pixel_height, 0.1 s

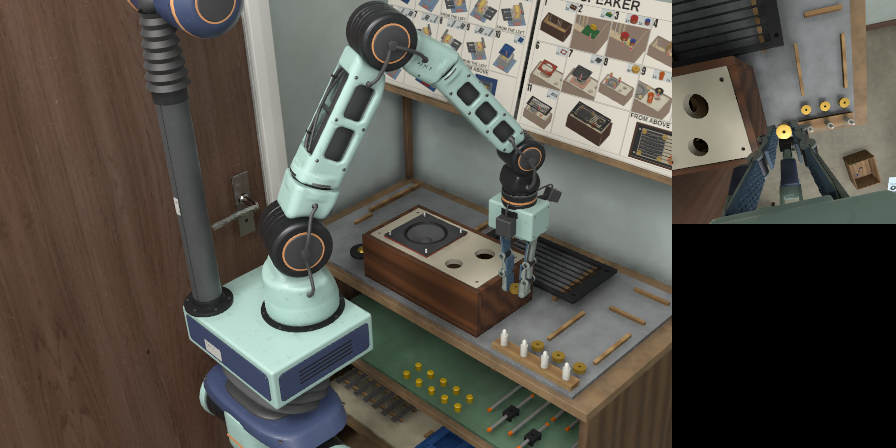R 277 948 1343, 1 100 0, 71 0 -70, 24. Base. Camera 1090, -4 51 86, 100 7 0

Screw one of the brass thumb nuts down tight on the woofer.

R500264167499464501494 B500500500
